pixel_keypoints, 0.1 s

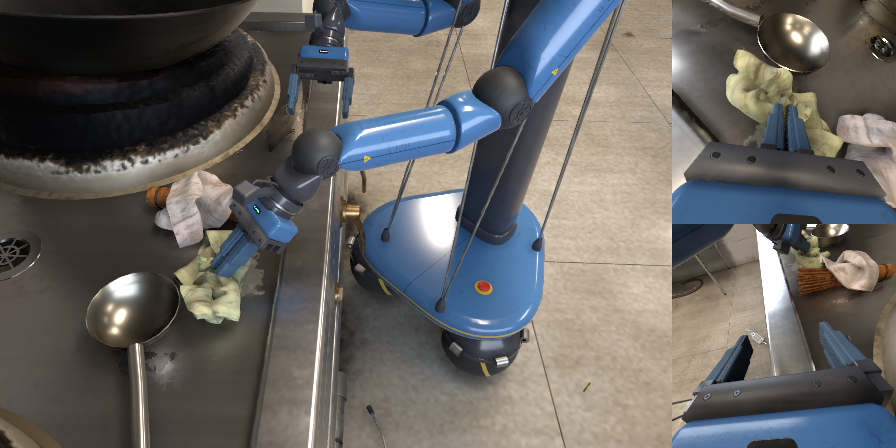R -34 -224 977, -11 96 -24, -99 -9 9, 94. L -170 63 773, -65 73 22, -56 -65 51, 8. Camera 1379, 0 -70 -71

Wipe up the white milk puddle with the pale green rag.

R488246499 L443478503393558504401573507
